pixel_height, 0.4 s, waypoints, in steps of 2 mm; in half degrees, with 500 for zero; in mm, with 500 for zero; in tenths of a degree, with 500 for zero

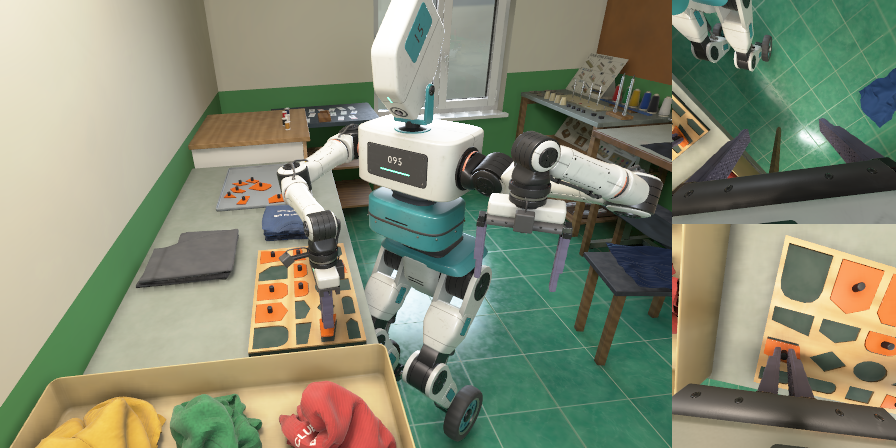R -51 701 849, 0 100 0, -21 0 98, 13. L 332 515 735, 0 100 0, 92 0 -40, 128. Base. Camera 1529, -2 46 89, 100 4 0

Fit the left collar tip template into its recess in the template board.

R327325406500498500495 L513276507500500500500 B500500500
